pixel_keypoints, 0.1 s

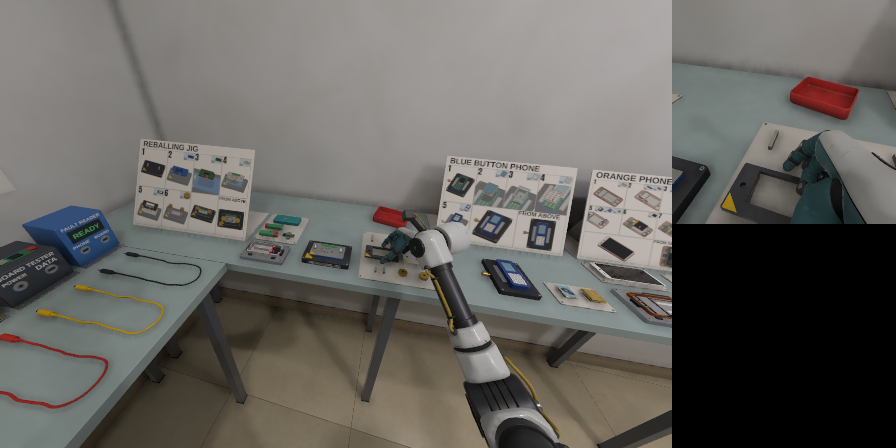R 153 87 704, -60 60 53, 21 -53 82, 44, tips 16 6 124, 15 87 126, 6 44 74, -10 40 66, -21 39 59. Base. Camera 461, 5 -84 -53

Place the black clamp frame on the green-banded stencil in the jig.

R577508505547549510547533499t500500500i500500500m500500500r500501500l500500500 B500500500
